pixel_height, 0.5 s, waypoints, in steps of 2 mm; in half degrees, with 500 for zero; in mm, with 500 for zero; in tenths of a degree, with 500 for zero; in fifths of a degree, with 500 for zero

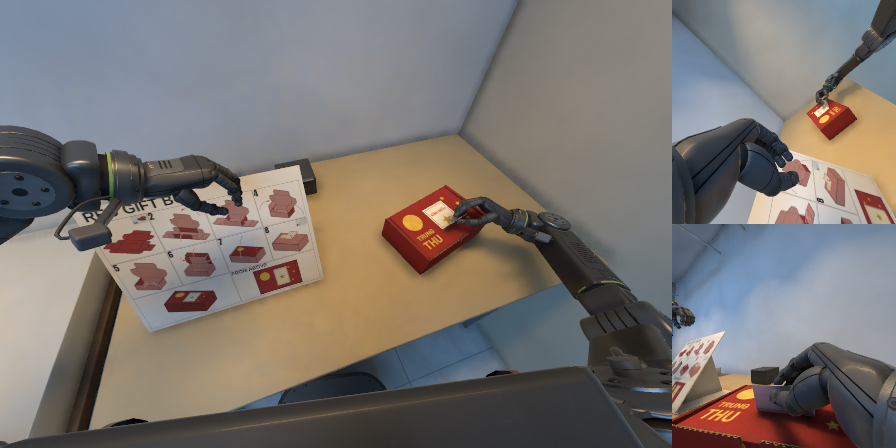R 324 471 386, -90 42 -10, -35 -57 75, 4, tips 15 32 104, 18 50 106, 4 48 104, -10 47 100, -23 45 91. L -175 279 257, 27 94 20, -76 34 -55, 13, tips 12 -27 104, 17 -52 105, 4 -52 105, -10 -53 102, -23 -55 92. Base. Head -6 52. Camera 1361, 0 79 61, 100 0 0

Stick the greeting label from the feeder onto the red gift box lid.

R457218444511493471563t496459497i500522499m500524502r499525502l500527501 L227204541500500500501t501500500i500500500m500500500r500500500 B500500500 E499500
